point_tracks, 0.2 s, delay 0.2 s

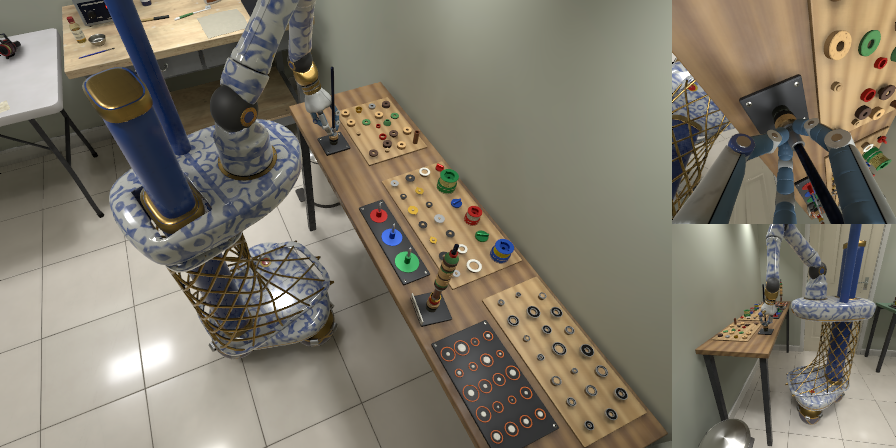R -21 -318 1370, 34 68 65, 84 9 -54, 9, tips 0 -2 145, 17 10 150, -12 9 149. Base. Camera 1760, -1 -59 -81
0: (315.4, 97.4, 1.292)
1: (325.1, 128.8, 1.378)
2: (332.3, 128.6, 1.362)
3: (0.000, -0.002, 0.145)
4: (0.017, 0.010, 0.150)
5: (-0.012, 0.009, 0.149)
base: (0.000, 0.000, 0.000)

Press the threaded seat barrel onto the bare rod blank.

0: (315.9, 96.2, 1.287)
1: (326.8, 127.8, 1.371)
2: (331.7, 127.6, 1.360)
3: (0.000, 0.001, 0.143)
4: (0.014, 0.010, 0.148)
5: (-0.010, 0.010, 0.148)
